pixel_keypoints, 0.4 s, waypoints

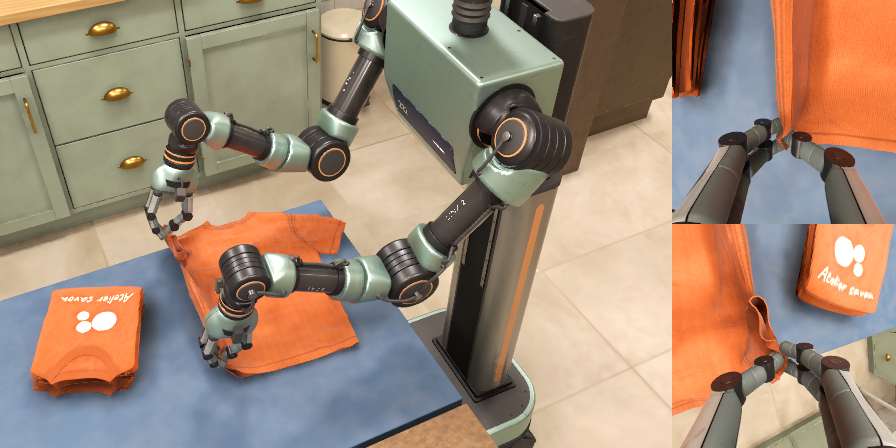R -343 11 1523, -28 86 42, -89 -7 -45, 0, tips 0 -7 146, 12 3 146, -12 4 147. L -204 236 1359, -26 68 69, 91 -6 40, 0, tips 0 5 145, 12 -4 147, -12 -2 146. Base. Camera 1162, 1 -73 -68

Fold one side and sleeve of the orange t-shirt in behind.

R361417512350499504340497503t500530481i500478487m500475485 L410636503398692502385694500t500472482i500524486m500521487 B500499500
